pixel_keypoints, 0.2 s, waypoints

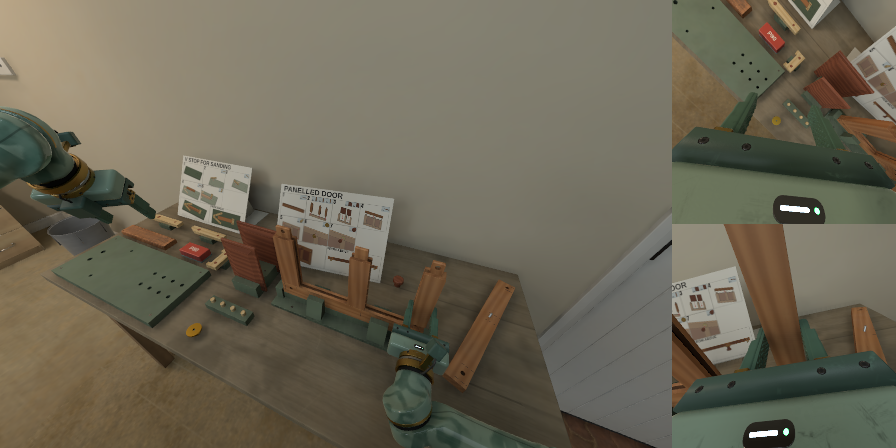R 205 205 534, 39 -54 75, 92 22 -32, 42. L -440 -19 474, -10 41 91, 98 -12 16, 72. Base. Head 0 36. Camera 643, 0 -81 -59

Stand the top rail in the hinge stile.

R577703507573623502595634509 L239437500 B500500500
